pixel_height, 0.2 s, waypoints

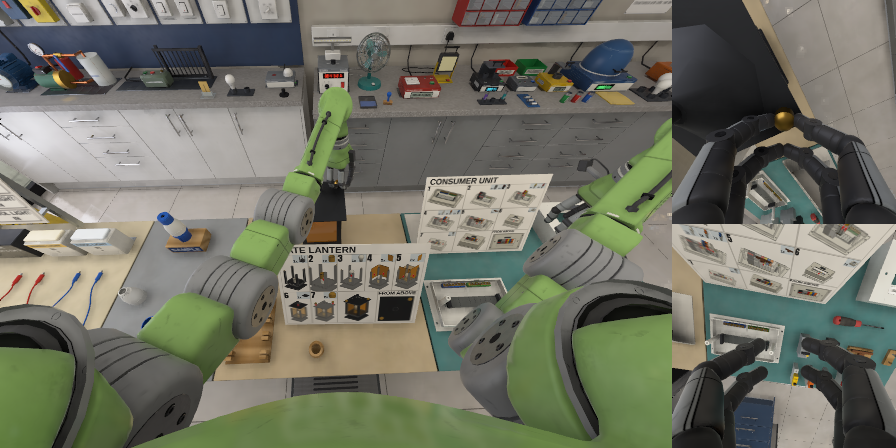R 588 478 323, -1 100 0, 97 0 23, 39, tips 18 -27 147, 18 28 146, -18 28 146, -18 -28 146. L 21 550 532, 10 99 -6, 46 1 89, 16, tips 19 16 146, 18 -16 146, -18 -5 142, -18 5 143. Base. Head -2 56. Camera 790, 0 83 55, 100 0 0

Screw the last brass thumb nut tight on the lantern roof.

R564221313500500499501m500500500r500501500 L341183240500531500485t499483492i501528486m500516491r500484491 B501500500
